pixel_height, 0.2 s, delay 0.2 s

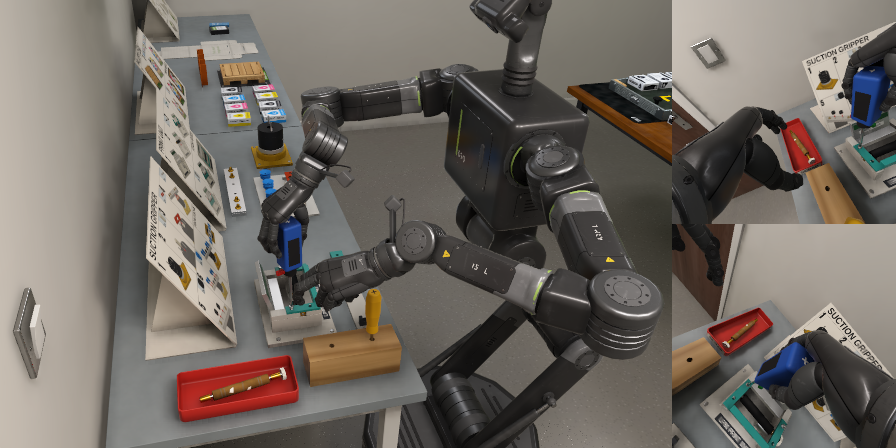R -88 734 1022, 2 100 -2, -84 0 -55, 36, tips 17 20 124, 25 71 125, 7 71 125, -10 43 56, -22 42 51. L -7 722 852, -27 92 28, 95 21 23, 76, tips 15 -1 124, 23 -92 125, 6 -93 125, -10 -40 66, -21 -39 59. Base. Camera 964, 1 55 83, 100 -2 0

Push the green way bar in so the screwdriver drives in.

R286248222500500500485t504539485i497480494m499481492r500499500l501500500 L325295242500500500501t500500500i500501500m500500500r500500500l501500500 B500500500
